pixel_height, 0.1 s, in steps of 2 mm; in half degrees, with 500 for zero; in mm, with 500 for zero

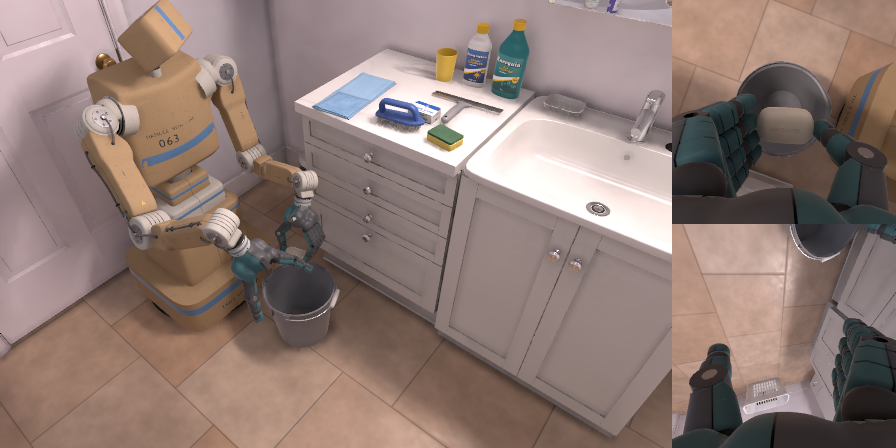R -200 1057 891, 42 91 1, 57 -28 77, 156, tips 0 -96 181, 43 93 184, 14 93 184, -14 93 184, -43 93 184. L -182 1279 1256, -15 92 -37, -95 -2 32, 78, tips 0 55 180, 43 -49 183, 14 -49 183, -14 -49 183, -43 -49 183. Camera 1710, -2 68 74, 100 3 0

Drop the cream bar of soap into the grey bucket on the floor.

R277291316500500500500t500500500i500500500m500500500r500500500l500500500 L297253205500500500485t500488499i500505500m500505499r500505500l500505499
